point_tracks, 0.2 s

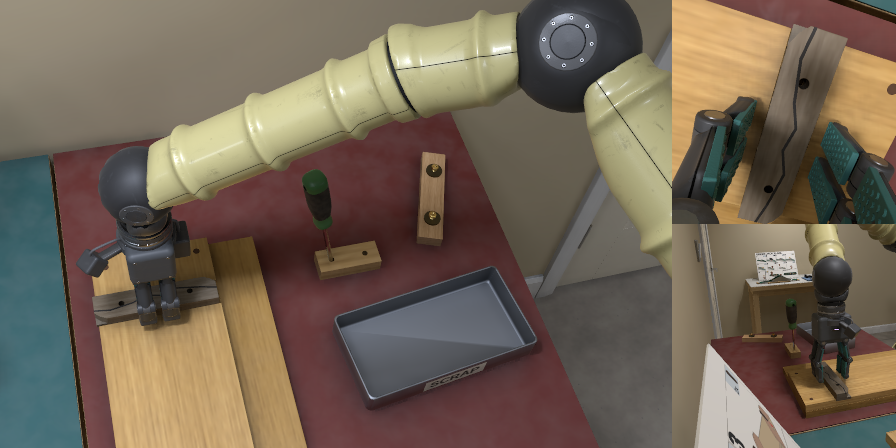R -237 88 1173, -9 56 82, -26 -81 53, 54. Base. Camera 1099, 8 -57 -82
0: (146.6, 240.2, 1.074)
1: (158.9, 314.8, 1.153)
2: (150.2, 266.9, 1.192)
base: (0.000, 0.000, 0.000)

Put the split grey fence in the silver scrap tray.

0: (146.9, 244.7, 1.082)
1: (158.8, 318.4, 1.161)
2: (150.2, 270.7, 1.200)
